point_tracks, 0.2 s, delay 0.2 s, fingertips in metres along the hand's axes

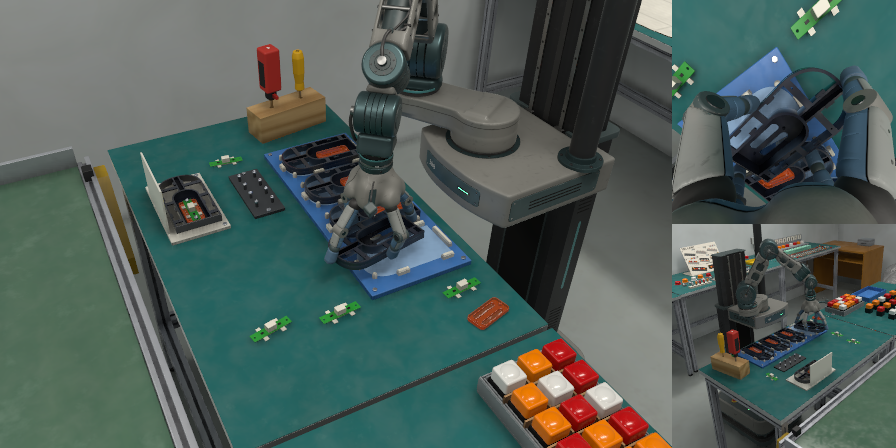R 70 23 1269, 0 79 62, -61 -49 62, 92, tips 0 -55 157, 100 0 154, 0 57 157, -100 0 154. Base. Camera 1675, -1 -78 -62
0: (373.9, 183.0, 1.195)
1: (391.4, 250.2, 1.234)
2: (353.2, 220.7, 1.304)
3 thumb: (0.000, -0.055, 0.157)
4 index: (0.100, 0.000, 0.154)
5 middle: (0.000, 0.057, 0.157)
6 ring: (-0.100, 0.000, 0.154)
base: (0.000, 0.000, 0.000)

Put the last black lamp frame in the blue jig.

0: (404.2, 177.9, 1.207)
1: (414.3, 244.2, 1.247)
2: (388.1, 216.1, 1.316)
3 thumb: (0.000, -0.041, 0.155)
4 index: (0.097, 0.000, 0.156)
5 middle: (0.000, 0.034, 0.153)
6 ring: (-0.097, 0.000, 0.156)
